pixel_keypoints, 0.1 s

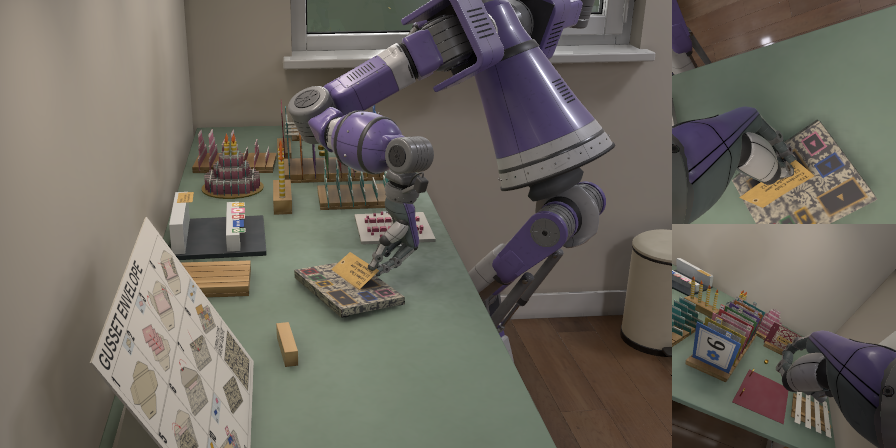R 246 -471 2360, -10 96 28, -100 -9 -3, 0, tips 33 78 94, 29 110 121, 5 40 64, -10 38 59. L 77 81 1608, -66 75 -4, -59 -55 -59, 0, tips 15 -41 124, 24 -51 125, 6 -52 126, -10 -43 56. Base. Camera 730, -1 -93 -37

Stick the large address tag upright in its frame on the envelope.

R591183500t500500501i500501500m500500500r500500500 L579490499535558500541566500t500497499i499502499m500502499r500500500 B500500500
